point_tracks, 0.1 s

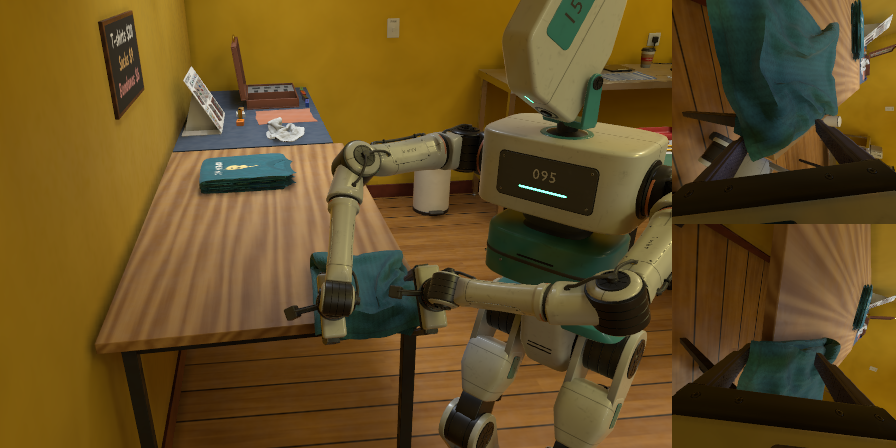R -24 204 1311, -10 25 96, -10 -97 24, 114. L 181 188 1335, -11 24 96, -11 -97 23, 113. Base. Camera 734, -2 -91 -41
0: (329.2, 306.1, 1.196)
1: (327.4, 341.4, 1.295)
2: (321.7, 282.9, 1.327)
10: (425.8, 297.6, 1.220)
11: (408.4, 275.4, 1.351)
12: (416.3, 332.5, 1.320)
base: (0.000, 0.000, 0.000)

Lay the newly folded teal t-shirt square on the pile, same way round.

0: (329.3, 303.3, 1.190)
1: (327.3, 337.5, 1.291)
2: (321.7, 281.9, 1.321)
10: (426.2, 295.0, 1.214)
11: (408.9, 274.4, 1.345)
12: (416.4, 328.7, 1.316)
